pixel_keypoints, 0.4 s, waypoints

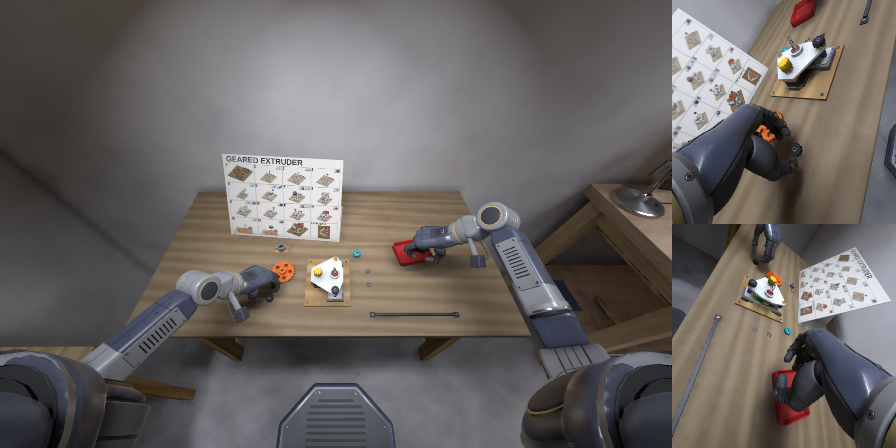R 251 105 703, 0 64 77, -94 -26 22, 10, tips 17 29 107, 18 65 108, 6 43 74, -10 40 66, -21 39 60. L -211 214 721, 0 64 77, -67 57 -47, 36, tips 15 -21 124, 23 -72 125, 6 -73 125, -10 -40 66, -21 -39 60. Base. Head 0 50. Camera 734, 0 -64 -77

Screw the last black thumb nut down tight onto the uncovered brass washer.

R595514500t500500500i500500500m500500500r500500500l501500500 L423582534426616533439600526t500500500i500500500m499501500r500500500l501500499 B500500500
